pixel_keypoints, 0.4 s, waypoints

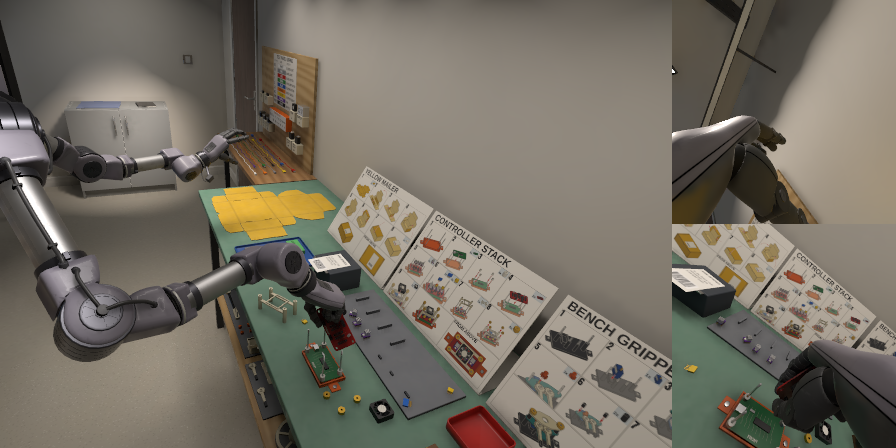R -30 227 906, -6 89 45, 90 -14 40, 6, tips 16 38 123, 21 57 124, 5 60 124, -12 43 55, -28 40 50. L -373 -291 1523, 60 -9 80, -41 82 40, 96, tips 15 12 123, 26 -105 124, 5 -106 125, -16 -106 122, -40 -102 103. Base. Camera 727, 7 -89 -44

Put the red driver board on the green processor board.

R488579499482644501490642498t500505499i500498500m500495499r500500500l500500500 L378384500t500500500i500500500m500500500 B500500500
